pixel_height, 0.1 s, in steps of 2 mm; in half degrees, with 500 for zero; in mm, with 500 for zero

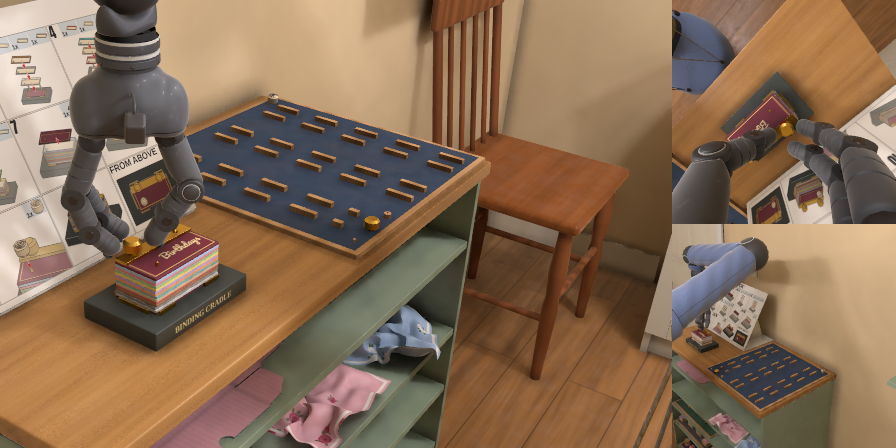R -175 453 825, 0 100 0, -98 0 -20, 19, tips 0 -21 176, 15 25 178, -15 16 176. Camera 1346, 3 46 89, 100 -7 0

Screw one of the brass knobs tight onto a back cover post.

R133229447500493500507t500497501i500499500m500507502
